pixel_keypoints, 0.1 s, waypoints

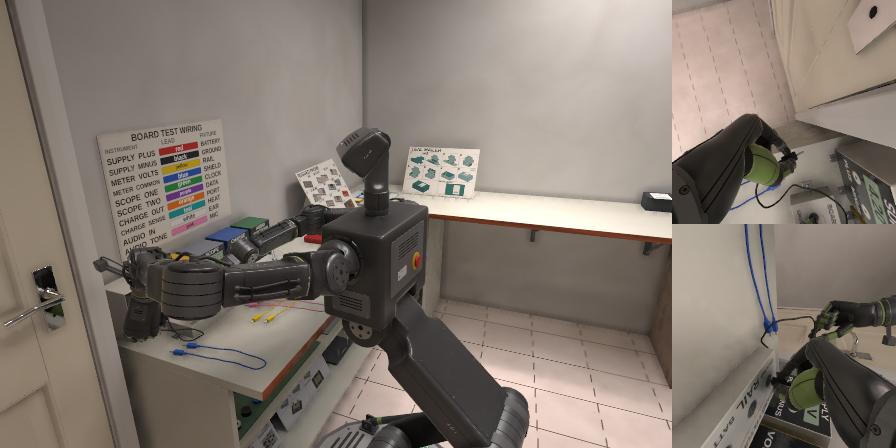R -411 245 1195, -72 61 31, -13 32 -94, 0, tips 16 36 124, 16 56 125, 6 45 63, -11 43 56, -22 42 51. L -468 258 1040, -13 45 88, 17 -87 47, 1, tips 18 -35 124, 17 -57 126, 7 -45 62, -10 -43 56, -22 -42 51. Base. Camera 665, -2 -95 -32

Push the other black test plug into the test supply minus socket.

R382594504356627505353632505t506536481i508464478m500500501r501500501l501500500 L295635500311651498309658502t501485494i502516494m500501500r500501500l500500500 B500500500
